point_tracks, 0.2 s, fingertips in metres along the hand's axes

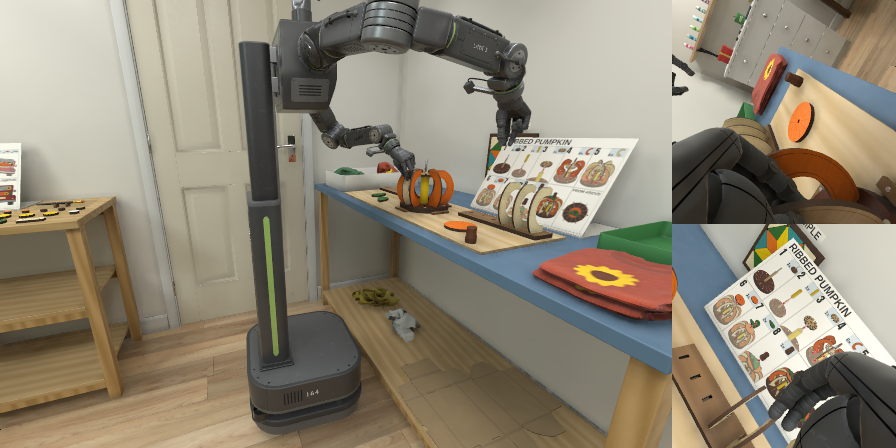R 436 -213 807, 1 96 28, 75 -20 63, 24, tips 13 21 104, 20 57 105, 5 57 105, -9 33 56, -18 33 50. L 262 -171 1147, 40 88 26, -32 -13 94, 1, tips 12 -31 104, 19 -44 105, 6 -45 106, -9 -36 47, -18 -35 43. Base. Camera 1088, -1 -96 -28
0: (510.4, 90.6, 0.773)
1: (500.1, 141.0, 0.793)
2: (507.0, 140.5, 0.821)
3 thumb: (0.013, 0.021, 0.104)
4 index: (0.020, 0.057, 0.105)
5 middle: (0.005, 0.057, 0.105)
6 ring: (-0.009, 0.033, 0.056)
7 little: (-0.018, 0.033, 0.050)
10: (395.1, 145.5, 1.116)
11: (404.9, 176.5, 1.157)
12: (408.0, 176.4, 1.137)
13 thumb: (0.012, -0.031, 0.104)
14 index: (0.019, -0.044, 0.105)
15 middle: (0.006, -0.045, 0.106)
16 ring: (-0.009, -0.036, 0.047)
17 little: (-0.018, -0.035, 0.043)
base: (0.000, 0.000, 0.000)

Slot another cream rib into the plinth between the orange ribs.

0: (510.3, 90.6, 0.773)
1: (500.0, 141.0, 0.793)
2: (507.0, 140.5, 0.821)
3 thumb: (0.013, 0.021, 0.105)
5 middle: (0.006, 0.058, 0.105)
10: (395.2, 146.0, 1.116)
11: (404.8, 177.0, 1.157)
12: (408.0, 176.9, 1.136)
14 index: (0.019, -0.046, 0.105)
15 middle: (0.005, -0.047, 0.106)
